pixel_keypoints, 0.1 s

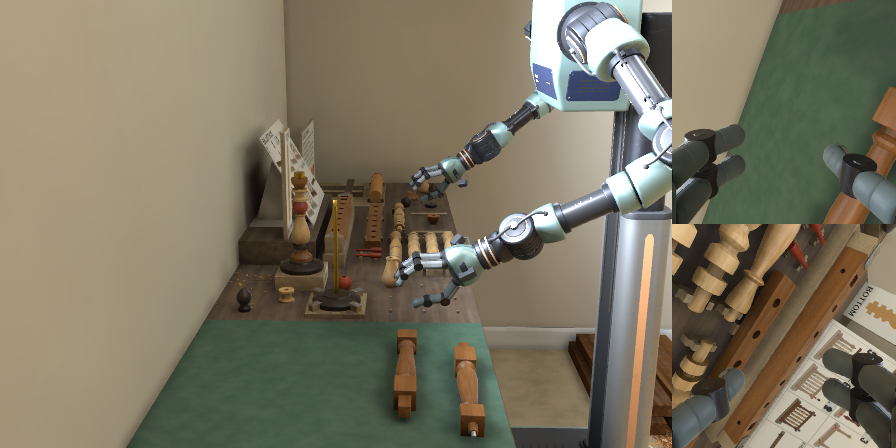R 249 -96 2323, -81 57 13, -47 -51 -72, 53, tips 0 -36 145, 12 34 146, -12 34 146. L 145 128 1520, -85 45 27, 52 70 49, 54, tips 0 36 145, 12 -35 146, -12 -35 146. Base. Camera 681, -1 -96 -26

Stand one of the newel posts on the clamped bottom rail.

R619417494592460502578438501t500500500i500500500m500500500 L627555501586625495564582498t500500500i500500500m500500500
